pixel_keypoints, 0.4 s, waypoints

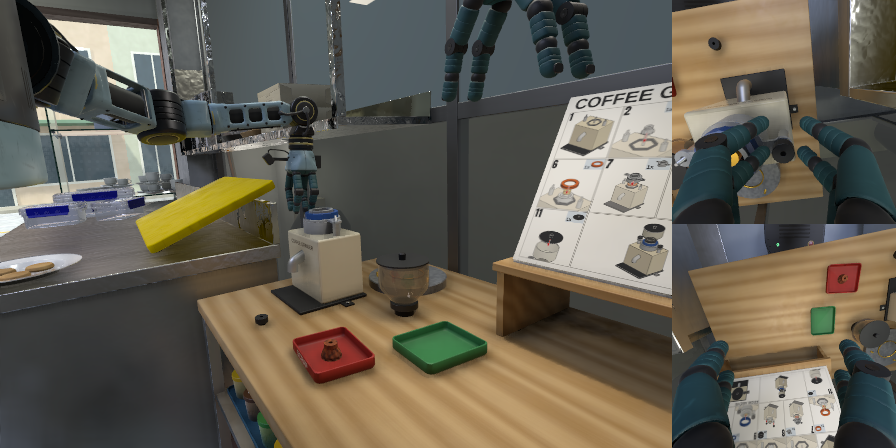R 171 -147 379, 6 98 18, -36 -15 92, 112, tips 19 -66 131, 19 66 131, -19 66 131, -19 -66 131. L -85 -43 921, -1 99 15, -37 -15 92, 31, tips 19 24 131, 19 -23 131, -19 -23 131, -19 23 131. Base. Camera 324, -6 -98 -18

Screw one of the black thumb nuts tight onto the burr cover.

R672111498729256499624299499 L465398497458471488472474500i500500500m500499501r500500500 B500500500
